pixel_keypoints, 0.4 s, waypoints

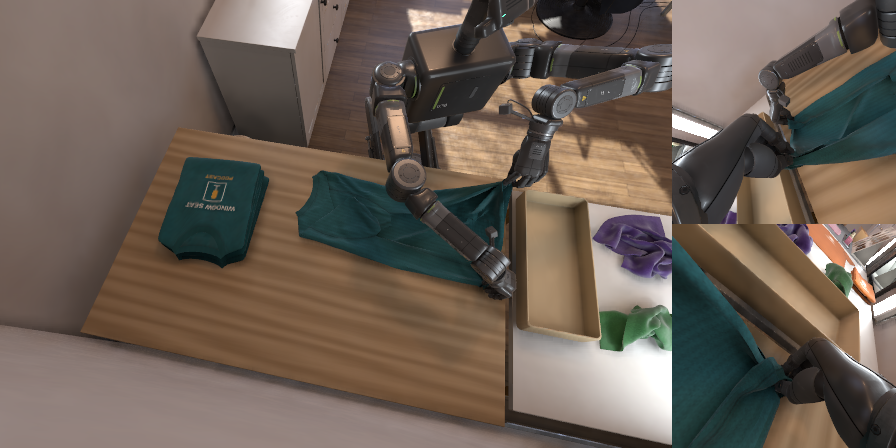R 468 180 1061, -13 37 92, 98 21 6, 0, tips 14 41 125, 21 54 126, 1 50 127, -12 46 122, -28 49 109. L 485 -123 960, 1 40 91, 21 -90 39, 0, tips 15 -44 124, 23 -53 127, 2 -47 125, -13 -47 121, -27 -49 109. Base. Camera 1070, -1 -40 -92

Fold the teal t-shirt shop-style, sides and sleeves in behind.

R674575491647588492656590492t506537480i498477489m504487493r500500500l500500500 L693395500671429500671438500t505465479i496525488m502508496r500500500l500500500 B500500500
